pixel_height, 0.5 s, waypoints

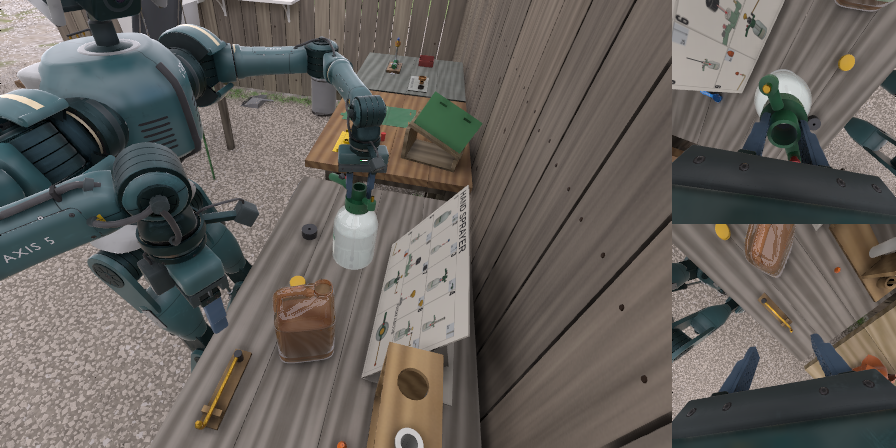R -173 408 272, 0 100 1, 71 1 -70, 73. L 73 511 673, -1 100 -1, -100 -1 -3, 38. Base. Camera 746, 2 68 74, 100 -3 0

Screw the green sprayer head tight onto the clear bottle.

R202303339 L358192235500503500490 B500500500
